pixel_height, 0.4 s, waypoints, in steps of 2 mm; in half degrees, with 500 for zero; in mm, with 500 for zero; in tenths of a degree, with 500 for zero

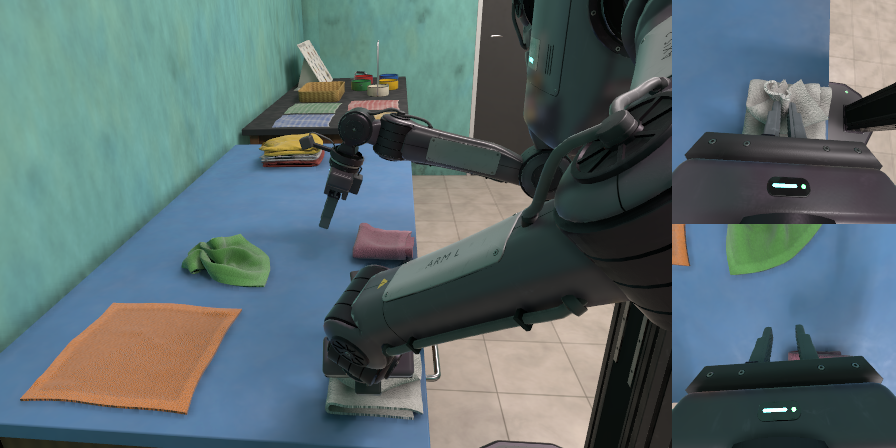R -39 420 974, -35 94 2, 6 1 100, 32. L 29 482 574, 5 72 69, 100 -1 -7, 9. Base. Camera 1285, -2 41 91, 100 4 0

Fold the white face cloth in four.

R325217433 L369372398502500500497 B500500500
